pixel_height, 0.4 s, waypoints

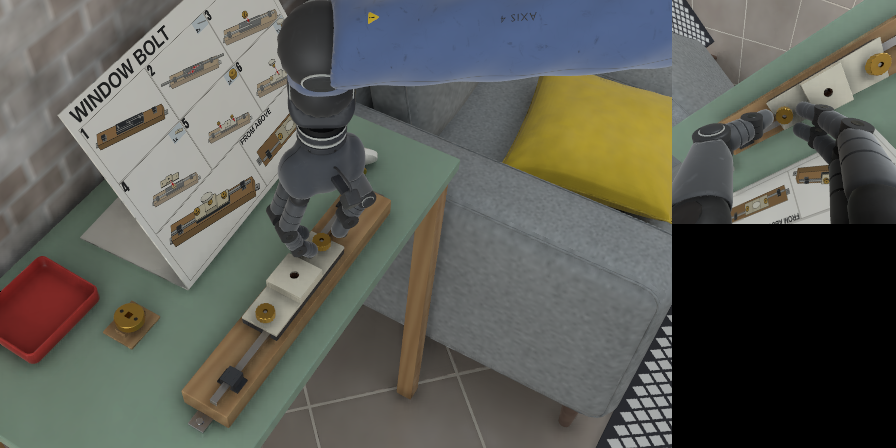R -17 913 738, -1 100 0, -91 -1 -41, 27, tips 0 -26 177, 15 25 178, -15 24 178. Base. Camera 992, 0 77 64, 100 0 0

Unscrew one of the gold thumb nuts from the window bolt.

R321232078499592500499t500500500i500500500m500499500 B500500500
